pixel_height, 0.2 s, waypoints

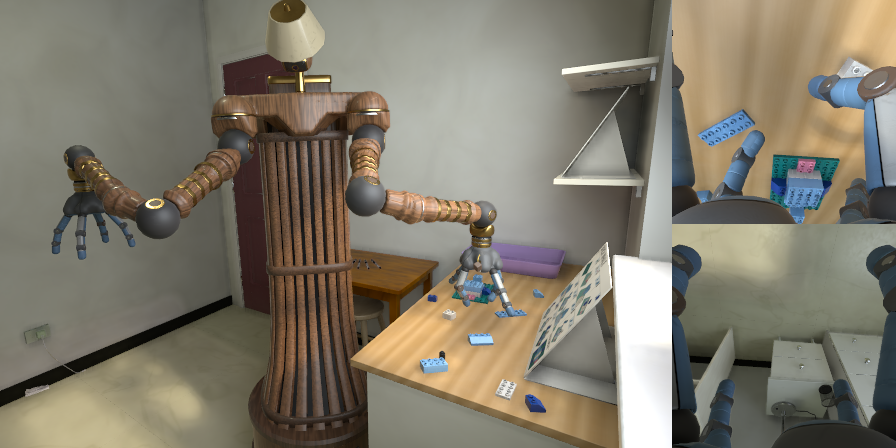R -802 280 1189, 0 100 0, 26 0 -97, 195, tips 0 -110 179, 109 0 179, 0 109 179, -109 0 179. L 449 496 1151, 0 100 0, -94 0 -34, 74, tips 0 47 179, 136 0 166, 0 -47 179, -143 0 160. Base. Camera 566, -1 20 98, 100 4 0

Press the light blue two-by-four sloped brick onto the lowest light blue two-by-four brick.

R094245286500500500500 L479307064500516500501t500500500i506500495m500500500r497500497 B500500500
